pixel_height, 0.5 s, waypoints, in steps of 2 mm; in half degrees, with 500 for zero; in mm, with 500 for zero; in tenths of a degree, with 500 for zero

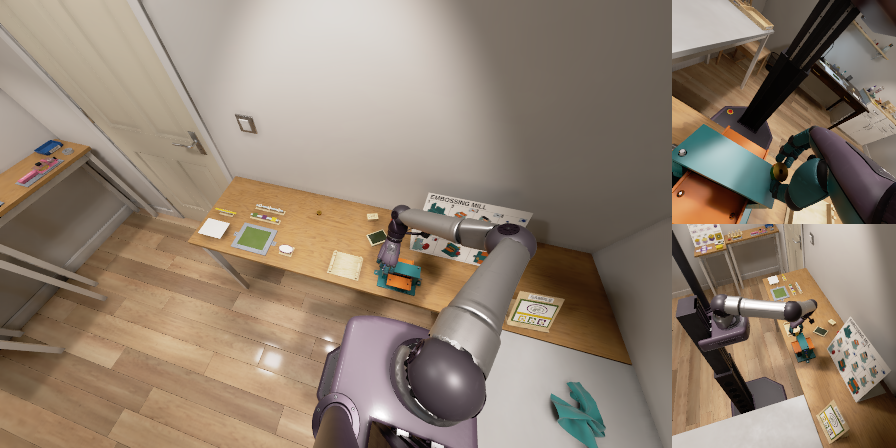R 219 889 380, 0 100 0, -33 0 -95, 24, tips 16 26 124, 24 66 126, 6 66 125, -10 40 66, -21 39 60. Base. Camera 1823, 0 83 55, 100 0 0

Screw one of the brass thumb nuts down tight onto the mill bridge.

R388265468500499500480t502527491i498486496m499487494r500500495l500500497 B500500500
